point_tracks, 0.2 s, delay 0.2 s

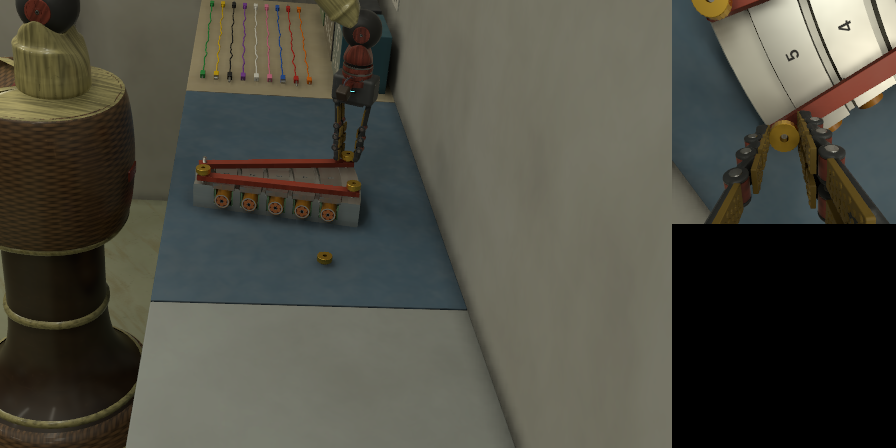R 27 -163 1901, -10 85 51, -94 -24 23, 27. Base. Camera 935, 10 -85 -51
0: (353.2, 99.2, 1.839)
1: (357.5, 151.8, 1.895)
2: (337.3, 147.1, 1.906)
base: (0.000, 0.000, 0.000)

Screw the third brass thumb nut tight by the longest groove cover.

0: (353.6, 99.1, 1.839)
1: (350.6, 153.3, 1.885)
2: (344.6, 145.4, 1.916)
